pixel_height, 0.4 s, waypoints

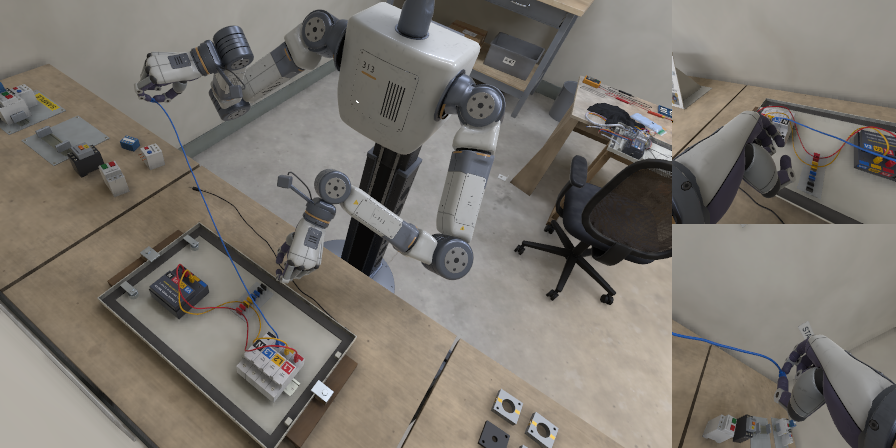R -341 562 783, -61 79 0, -65 -50 -57, 0, tips 18 36 106, 19 56 108, 7 45 62, -10 43 56, -22 42 51. L -25 758 494, -48 87 -2, -7 -1 100, 5, tips 17 -32 107, 18 -62 108, 6 -43 74, -10 -40 66, -21 -39 60. Base. Camera 942, 11 76 64, 99 -14 0

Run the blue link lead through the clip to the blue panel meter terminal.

R146098382t503523483i505478483m500500500r500500500l500500500 L236255192516561487500t500501500i500500500m500500500r500500500l500500500 B500500500
